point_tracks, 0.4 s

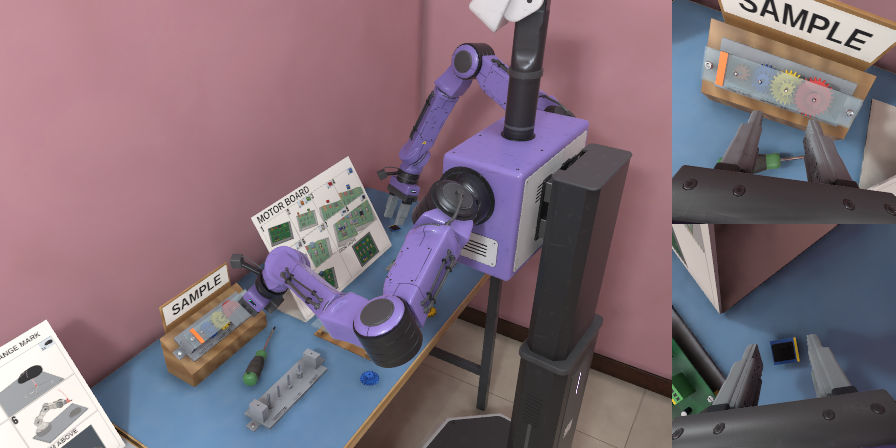R 182 -20 1862, -26 90 34, -48 -43 76, 49. L -212 199 1352, -54 53 65, 44 -48 76, 45. Base. Camera 987, -4 -86 -51
0: (404.9, 180.8, 1.821)
1: (399.5, 221.1, 1.835)
2: (387.2, 211.9, 1.888)
10: (266.6, 286.3, 1.274)
11: (249.6, 302.6, 1.376)
12: (233.6, 319.5, 1.327)
base: (0.000, 0.000, 0.000)

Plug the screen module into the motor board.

0: (405.0, 188.4, 1.832)
1: (399.2, 228.1, 1.849)
2: (387.8, 219.3, 1.897)
10: (266.6, 286.3, 1.274)
11: (249.6, 302.6, 1.377)
12: (233.6, 319.4, 1.327)
